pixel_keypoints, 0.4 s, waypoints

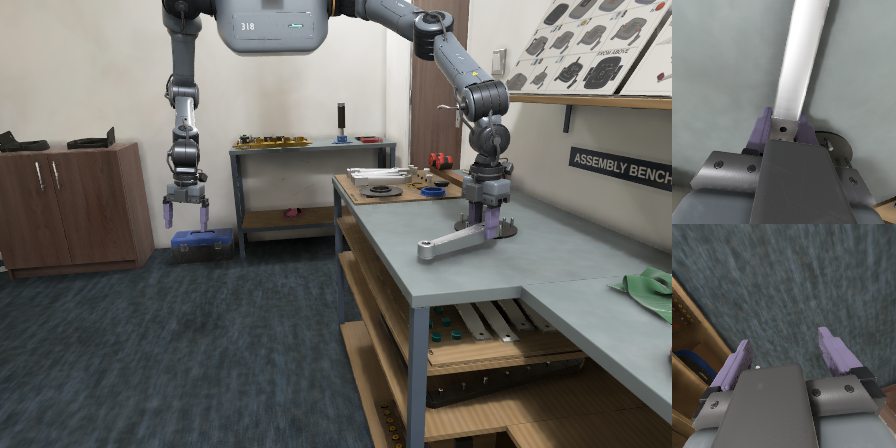R -439 4 1261, -8 96 25, -100 -9 3, 94. L 335 16 980, 4 95 31, -50 -25 83, 34. Base. Camera 363, -3 -95 -30

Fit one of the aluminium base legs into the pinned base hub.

R350441499 L644379519637455504644458533 B500500500
